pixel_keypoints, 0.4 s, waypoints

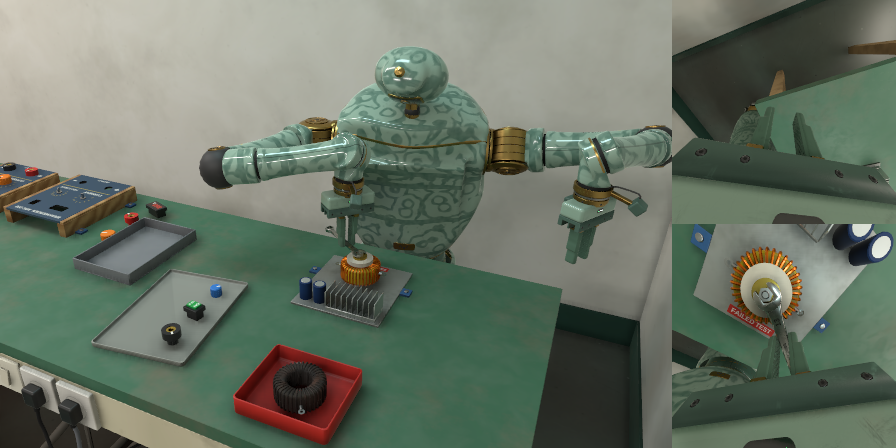R 24 37 1288, -2 90 45, -92 16 -36, 14. L 483 61 1126, -1 89 45, -83 24 -51, 27. Base. Camera 694, 0 -89 -45

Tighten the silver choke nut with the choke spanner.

R519449504522520500513521508 L751462500
